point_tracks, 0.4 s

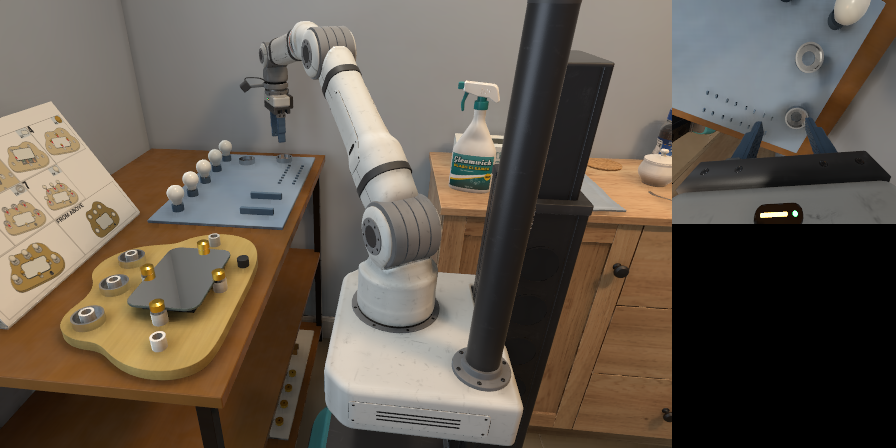R -170 -263 1337, -1 89 45, -38 -42 82, 60. Base. Camera 1261, 0 -89 -46
0: (275.3, 92.6, 1.283)
1: (281.3, 137.7, 1.304)
2: (273.8, 130.7, 1.370)
base: (0.000, 0.000, 0.000)

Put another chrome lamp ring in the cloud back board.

0: (280.8, 108.5, 1.334)
1: (286.5, 151.5, 1.356)
2: (279.0, 144.1, 1.422)
